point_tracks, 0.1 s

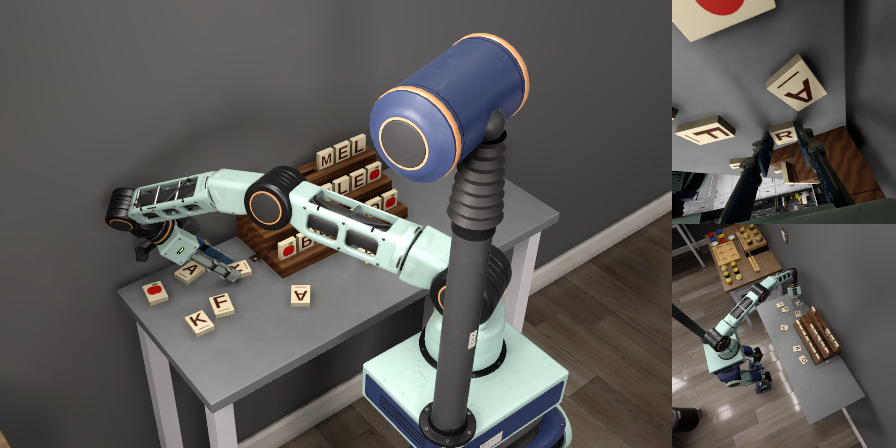R -235 91 1845, 61 42 67, -39 -57 72, 39. Base. Camera 1245, 0 -78 -62
0: (184.9, 242.4, 1.765)
1: (229.8, 273.6, 1.824)
2: (221.6, 257.1, 1.866)
base: (0.000, 0.000, 0.000)

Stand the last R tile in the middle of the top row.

0: (184.7, 240.5, 1.762)
1: (229.0, 270.6, 1.824)
2: (222.0, 256.5, 1.860)
